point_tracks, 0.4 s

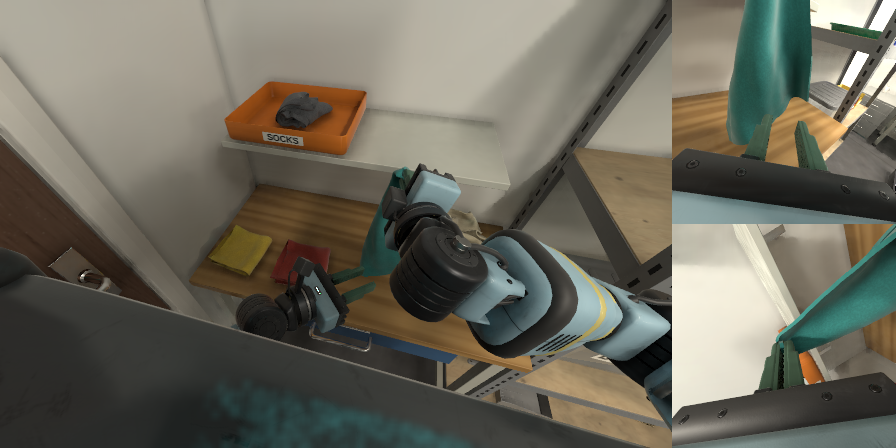R 117 -71 435, 9 -58 81, -31 76 57, 3. L 55 111 539, 85 -22 48, 49 64 -58, 30. Base. Head 15 47. Camera 1443, 0 -68 -73
0: (419.6, 221.8, 0.337)
1: (411.0, 173.0, 0.428)
2: (404.4, 185.3, 0.441)
10: (308.4, 299.9, 0.481)
11: (369.4, 288.6, 0.524)
12: (355.5, 269.3, 0.553)
base: (0.000, 0.000, 0.000)
head: (0.261, 0.822)

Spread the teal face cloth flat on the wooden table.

0: (397.2, 210.1, 0.352)
1: (393.4, 165.2, 0.443)
2: (387.4, 177.5, 0.456)
10: (308.2, 299.7, 0.481)
11: (369.3, 288.5, 0.524)
12: (355.4, 269.3, 0.553)
